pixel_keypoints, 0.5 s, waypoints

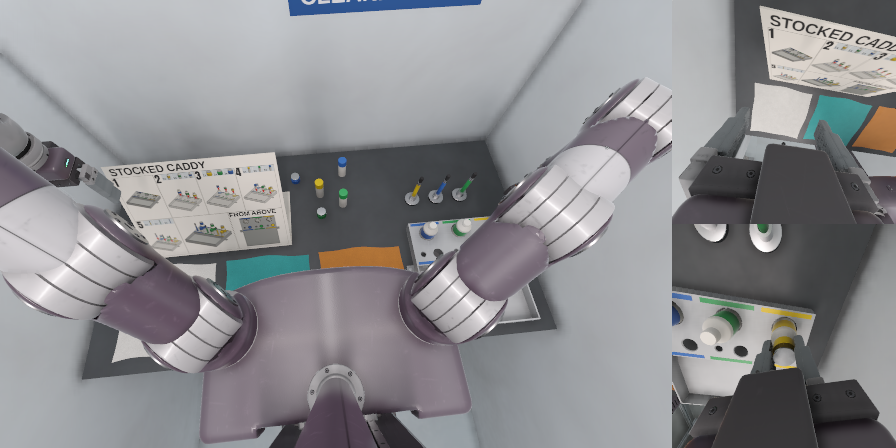R 474 -18 829, -1 41 91, 90 -39 18, 30. L -500 -54 585, 0 41 91, 100 -9 4, 94. Base. Head -6 66. Camera 855, 0 -41 -91

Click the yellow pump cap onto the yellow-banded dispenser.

R689459504658494505669486502 L194405500281455500223462500
